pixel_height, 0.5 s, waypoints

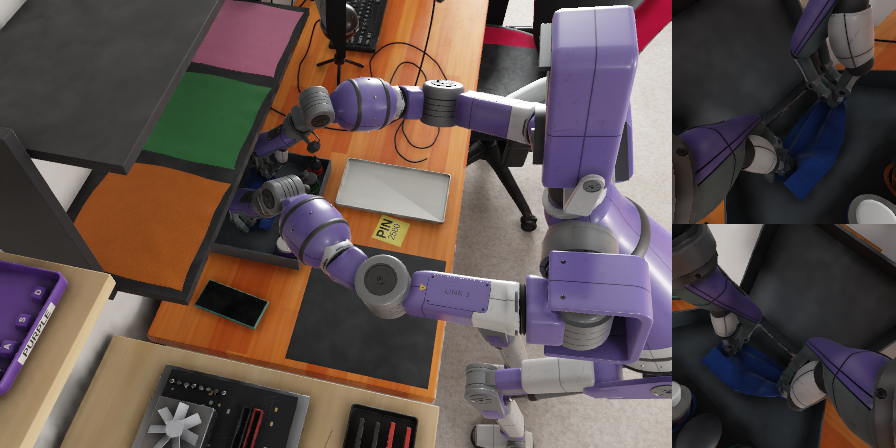R -161 1071 900, -3 100 -3, -100 -3 2, 0, tips 16 51 119, 19 56 125, 4 55 124, -13 51 122. L -202 1106 787, -3 100 4, 87 4 -49, 0, tips 15 -50 124, 22 -52 126, 6 -48 125, -12 -47 121. Base. Camera 1128, -1 82 57, 100 1 0

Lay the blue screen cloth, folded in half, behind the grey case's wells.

R271172057t504521487i501479490m501492496r500500500 L251215036500500500500t506464478i496524488m499510495r500500500 B500500500
